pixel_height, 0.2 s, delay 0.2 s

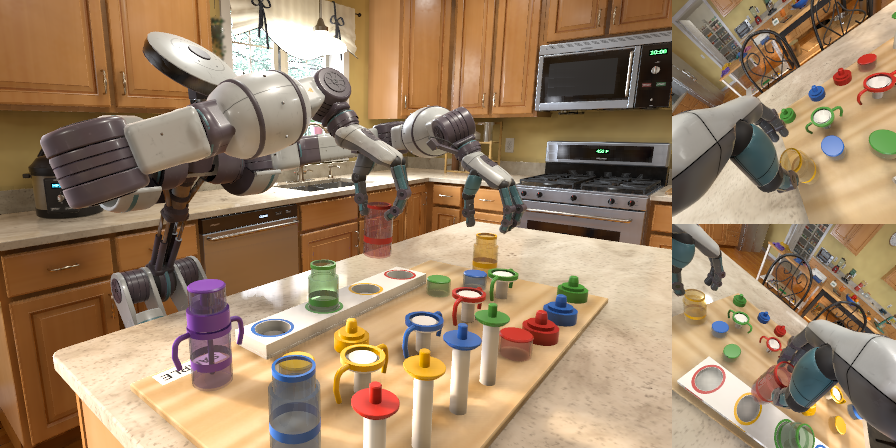R 86 158 893, -1 100 0, 83 0 -55, 40, tips 22 26 153, 34 86 155, 8 87 155. L 365 222 1058, 0 100 1, -74 0 68, 67, tips 21 -15 153, 34 -101 155, 9 -102 154. Base. Camera 373, 0 21 98, 100 0 0

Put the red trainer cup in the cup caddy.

R396218178500500500485t502523495i499488497m500487495 L487221152500500500501t500499500i500500500m500500500 B500500500
